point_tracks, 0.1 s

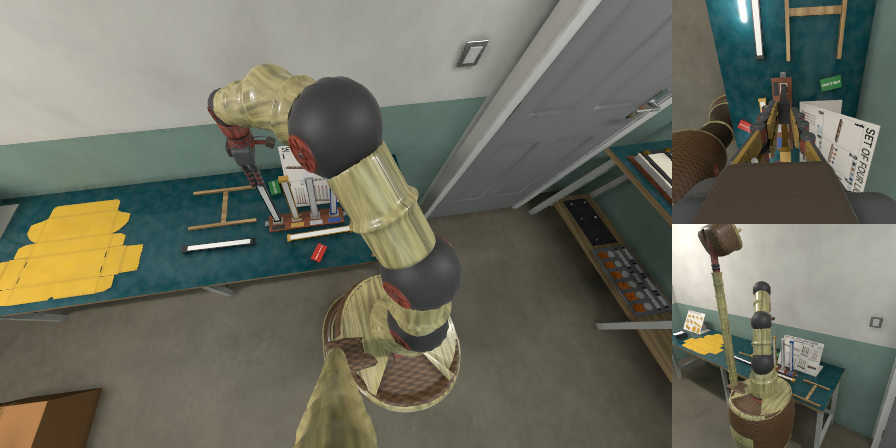R -277 -159 787, -6 44 90, -14 -89 43, 19. Base. Head -9 64. Camera 1722, 0 -43 -90
0: (245.9, 153.4, 0.679)
1: (256.1, 182.4, 0.779)
2: (256.1, 173.5, 0.795)
base: (0.000, 0.000, 0.000)
head: (-0.151, 1.121)

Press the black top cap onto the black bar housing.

0: (245.7, 154.5, 0.685)
1: (256.1, 182.2, 0.786)
2: (256.2, 175.6, 0.798)
